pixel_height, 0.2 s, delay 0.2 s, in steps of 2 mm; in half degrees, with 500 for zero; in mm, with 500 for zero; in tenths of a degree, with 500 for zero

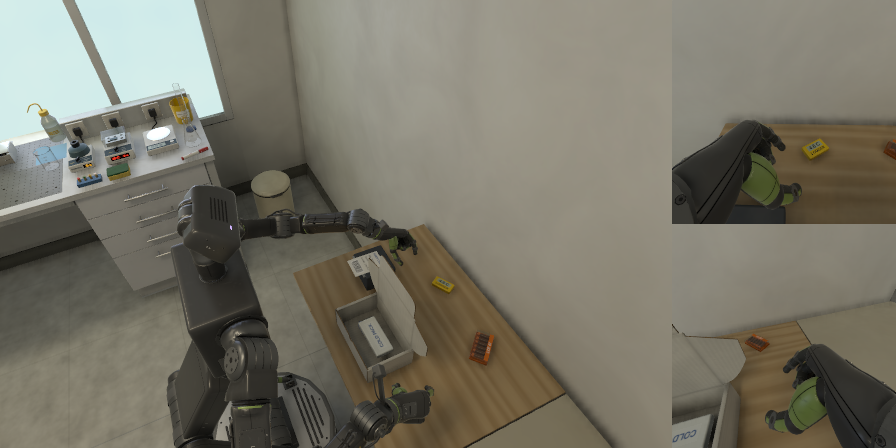R 139 1109 482, 8 74 66, 99 -1 -11, 41, tips 15 9 124, 15 85 126, 6 43 74, -10 40 66, -21 39 60. L 182 1133 947, 39 79 -47, -77 0 -64, 35, tips 15 -12 124, 15 -81 125, 6 -44 75, -10 -40 66, -21 -39 60. Base. Camera 2106, -4 71 70, 100 5 0

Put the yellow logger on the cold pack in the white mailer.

R412387499500500500499t501500500i500500500m500500500r500500500l501500500 L430264470497490497501t500499500i500499500m500500500r499500500l500501500 B500500500
